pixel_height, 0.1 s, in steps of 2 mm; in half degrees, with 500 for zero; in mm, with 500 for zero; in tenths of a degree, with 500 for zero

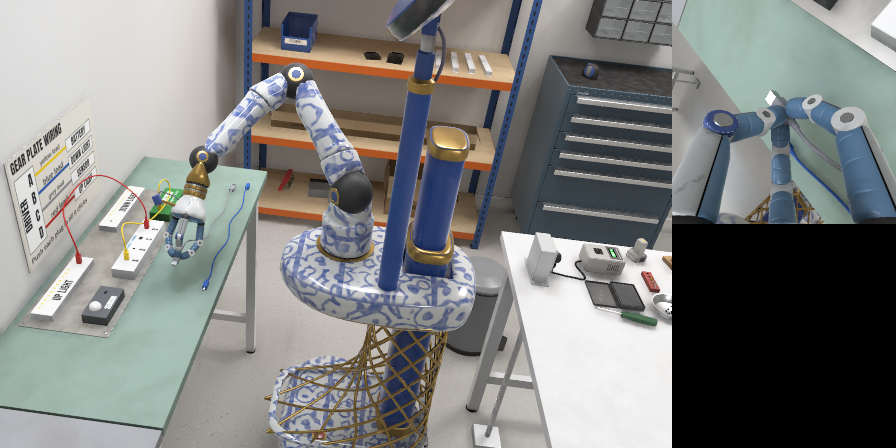R -320 949 1261, -16 73 -66, -4 66 75, 5, tips 0 -6 143, 12 3 145, -12 3 145. Base. Camera 1895, 5 55 84, 100 -9 0

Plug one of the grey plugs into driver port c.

R175244480509491521505t500509495i471491480m529491481 B500500500
